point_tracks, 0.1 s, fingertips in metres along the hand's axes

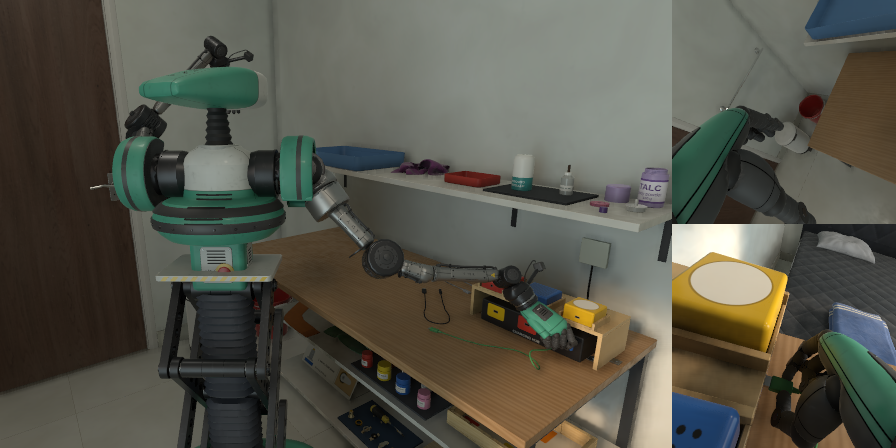R 575 315 1126, 36 84 41, 48 21 -85, 4, tips 16 33 106, 18 60 109, 6 45 63, -10 42 56, -22 41 51. L -365 -401 1537, 1 97 26, -2 26 -97, 96, tips 15 12 123, 21 -106 124, 4 -106 125, -13 -107 122, -28 -104 102. Base. Camera 636, -1 -97 -26
0: (550.0, 309.9, 1.077)
1: (553.1, 342.9, 1.137)
2: (561.5, 347.1, 1.116)
3 thumb: (0.016, 0.033, 0.106)
4 index: (0.018, 0.060, 0.109)
5 middle: (0.006, 0.045, 0.063)
6 ring: (-0.010, 0.042, 0.056)
7 little: (-0.022, 0.041, 0.051)
10: (229.3, 73.4, 1.507)
11: (227.4, 109.4, 1.481)
12: (235.6, 109.2, 1.593)
13 thumb: (0.015, 0.012, 0.123)
14 index: (0.021, -0.106, 0.124)
15 middle: (0.004, -0.106, 0.125)
16 ring: (-0.013, -0.107, 0.122)
17 little: (-0.028, -0.104, 0.102)
base: (0.000, 0.000, 0.000)

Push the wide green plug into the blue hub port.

0: (551.0, 309.2, 1.079)
1: (554.4, 342.6, 1.137)
2: (561.5, 346.1, 1.120)
3 thumb: (0.020, 0.054, 0.093)
4 index: (0.023, 0.038, 0.094)
5 middle: (0.006, 0.044, 0.064)
6 ring: (-0.010, 0.043, 0.056)
7 little: (-0.021, 0.041, 0.051)
10: (229.7, 73.5, 1.507)
11: (227.8, 109.4, 1.482)
12: (236.0, 109.3, 1.594)
base: (0.000, 0.000, 0.001)
